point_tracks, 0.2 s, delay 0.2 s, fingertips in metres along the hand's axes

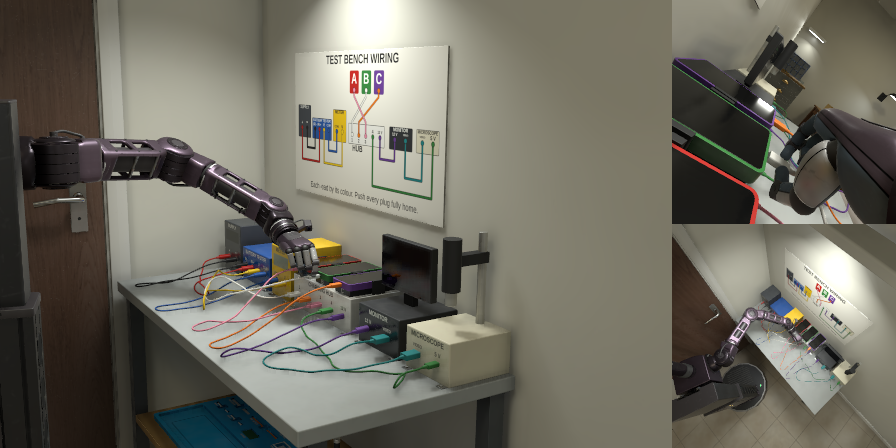R -52 118 1656, 27 95 -14, 39 -24 -89, 2, tips 13 29 90, 15 49 92, 5 38 53, -9 37 47, -18 35 43. Base. Camera 523, 0 -98 -19
0: (296.4, 224.6, 1.672)
1: (309.1, 278.8, 1.665)
2: (312.7, 277.0, 1.646)
3 thumb: (0.013, 0.029, 0.090)
4 index: (0.015, 0.049, 0.092)
5 middle: (0.005, 0.038, 0.053)
6 ring: (-0.009, 0.037, 0.047)
7 little: (-0.018, 0.035, 0.043)
base: (0.000, 0.000, 0.000)

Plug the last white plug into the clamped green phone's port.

0: (299.0, 223.7, 1.669)
1: (310.9, 278.1, 1.667)
2: (314.3, 276.9, 1.649)
3 thumb: (0.017, 0.045, 0.083)
4 index: (0.021, 0.029, 0.073)
6 ring: (-0.009, 0.037, 0.046)
